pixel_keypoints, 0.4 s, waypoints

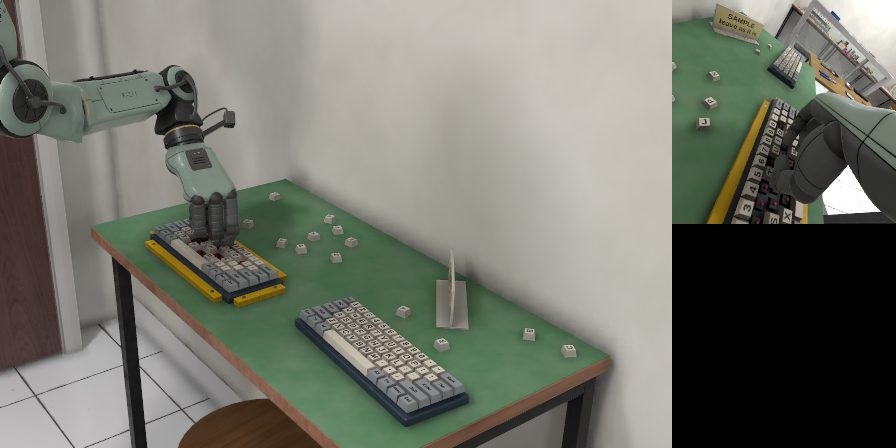R -194 31 1441, 2 93 36, 48 31 -82, 8, tips 22 36 129, 24 76 130, 8 52 88, -13 48 78. Base. Camera 650, 1 -91 -41

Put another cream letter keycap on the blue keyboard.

R417425494416521499431529502t500499499i500501500m500500501r500500502 B500500500
